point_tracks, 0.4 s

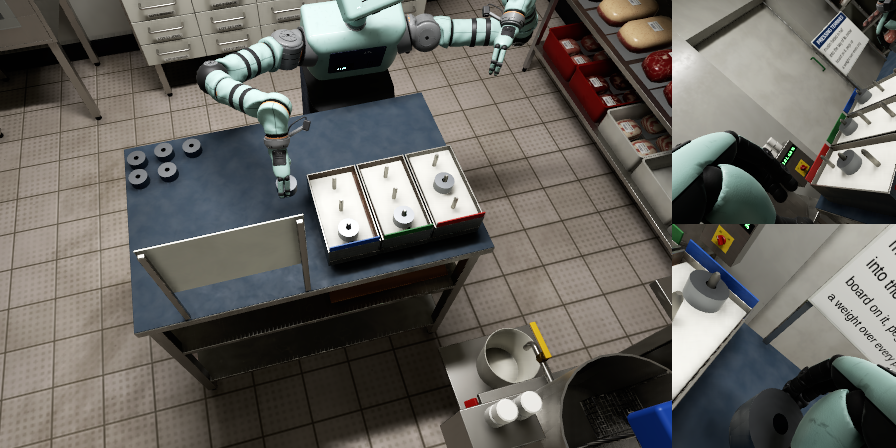R -134 -106 1311, 0 49 87, 4 87 -49, 47, tips 12 9 105, 18 69 105, 3 68 105. L 436 -430 1357, -13 81 57, 28 -52 81, 24, tips 12 -21 105, 18 -57 105, 4 -57 105. Base. Camera 2075, 0 -50 -87
0: (280.6, 156.1, 1.207)
1: (285.0, 173.1, 1.328)
2: (284.8, 194.0, 1.295)
3: (0.012, 0.009, 0.105)
4: (0.018, 0.069, 0.105)
5: (0.003, 0.068, 0.105)
10: (506.9, 22.8, 1.288)
11: (492.6, 65.9, 1.374)
12: (492.2, 70.1, 1.339)
13: (0.012, -0.021, 0.105)
14: (0.018, -0.057, 0.105)
15: (0.004, -0.057, 0.105)
base: (0.000, 0.000, 0.000)

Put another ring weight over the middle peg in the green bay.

0: (308.2, 158.5, 1.187)
1: (307.9, 178.3, 1.304)
2: (312.6, 194.3, 1.279)
3: (0.015, 0.040, 0.097)
4: (0.017, 0.048, 0.101)
5: (0.003, 0.058, 0.103)
10: (507.0, 22.8, 1.289)
11: (492.7, 65.9, 1.374)
12: (492.3, 70.0, 1.339)
13: (0.013, -0.022, 0.105)
base: (0.000, 0.000, -0.001)
